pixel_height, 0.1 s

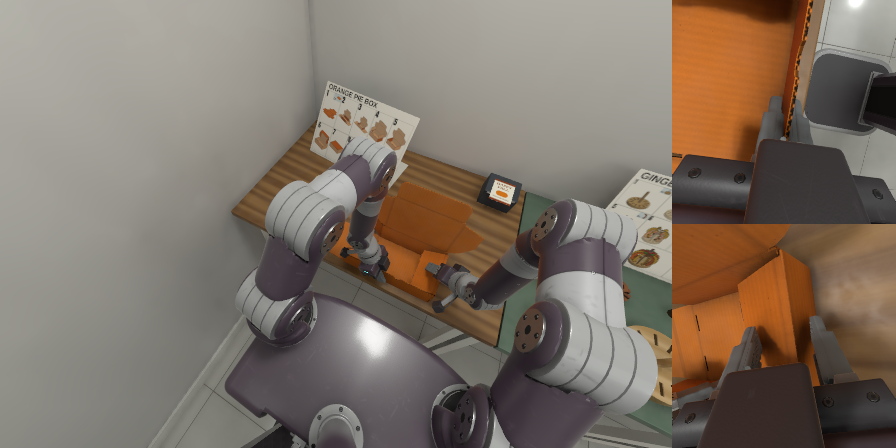R 322 770 306, -9 81 57, 81 39 -43, 51. L 152 807 307, 38 90 -19, -48 2 -88, 7. Base. Camera 836, 0 84 54, 100 0 0

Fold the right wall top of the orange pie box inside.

R435273057494501489499 L381276028499500500493 B500500500
